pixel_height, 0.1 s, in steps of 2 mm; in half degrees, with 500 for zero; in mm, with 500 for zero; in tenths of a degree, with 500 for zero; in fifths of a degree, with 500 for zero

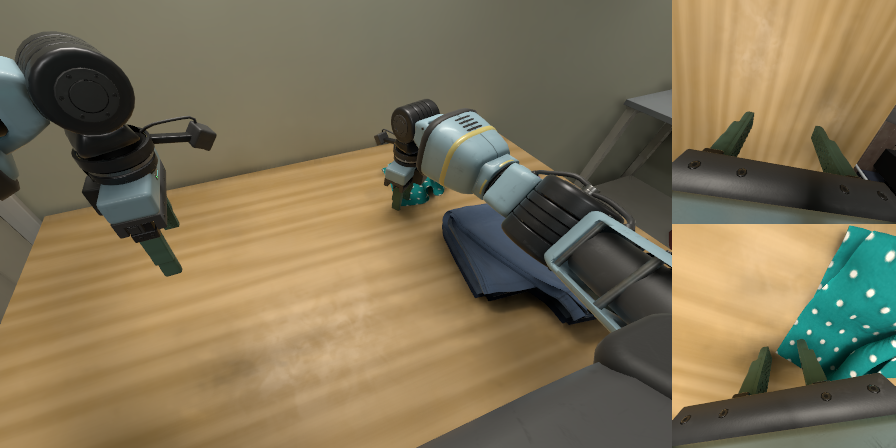R 159 490 559, 3 100 4, 61 -5 79, 35. L -225 312 270, 0 100 -1, 38 0 -93, 77. Base. Head -20 46. Camera 1283, 0 72 70, 100 0 0

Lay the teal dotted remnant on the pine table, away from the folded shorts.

R401199395499500500494 L170241486 B500500500
